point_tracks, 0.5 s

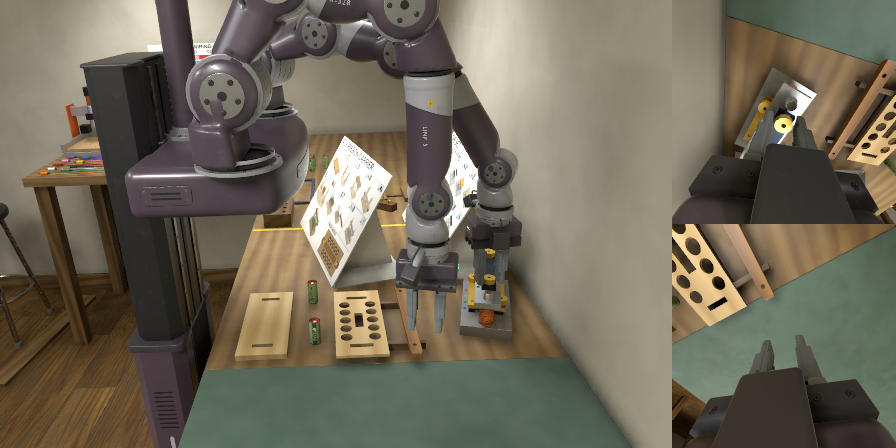R 150 163 884, 4 92 39, 97 6 -24, 33. L 305 105 1050, 4 92 38, -100 7 -7, 31. Base. Camera 1488, -3 -92 -39
0: (426.6, 256.3, 0.837)
1: (408.8, 318.8, 0.890)
2: (440.6, 322.1, 0.877)
10: (492.9, 219.6, 1.005)
11: (475.9, 276.4, 1.048)
12: (500.6, 274.5, 1.052)
base: (0.000, 0.000, 0.000)

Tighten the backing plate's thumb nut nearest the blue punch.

0: (426.6, 256.2, 0.837)
1: (408.8, 318.7, 0.890)
2: (440.6, 322.1, 0.877)
10: (492.8, 220.1, 1.005)
11: (479.5, 272.6, 1.064)
12: (497.3, 279.2, 1.036)
